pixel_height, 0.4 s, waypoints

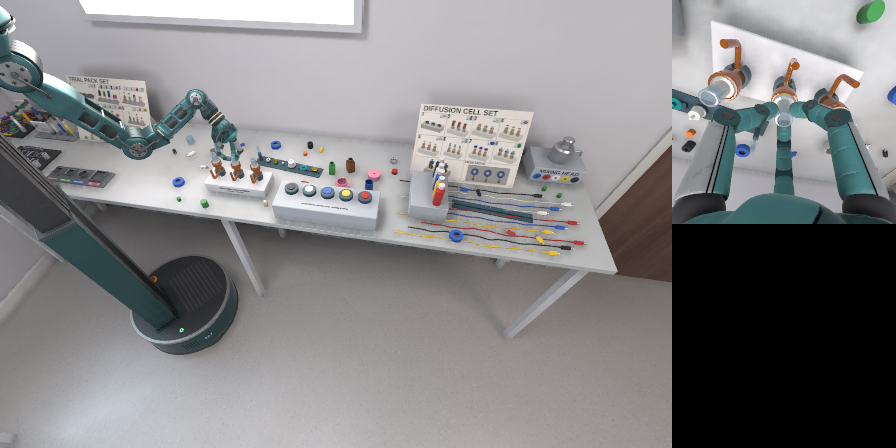R -441 831 1011, 0 100 -1, -91 0 42, 16, tips 0 -17 152, 14 8 152, -14 8 152. Base. Camera 986, -3 79 62, 100 3 0

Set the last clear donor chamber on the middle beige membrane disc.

R232156149501499500486t500508497i489493494m510494495 B500500500
